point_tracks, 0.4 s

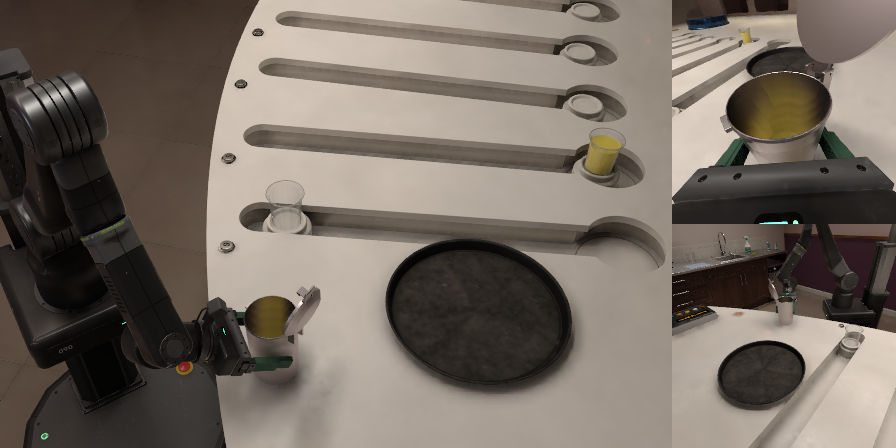R -106 202 1269, 82 8 57, 39 65 -65, 86. Camera 1114, 0 -71 -70
0: (210.3, 340.3, 1.201)
1: (264.1, 317.1, 1.303)
2: (284.4, 363.4, 1.234)

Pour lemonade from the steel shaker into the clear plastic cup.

0: (217.7, 318.5, 1.193)
1: (268.7, 296.5, 1.296)
2: (291.2, 335.8, 1.235)
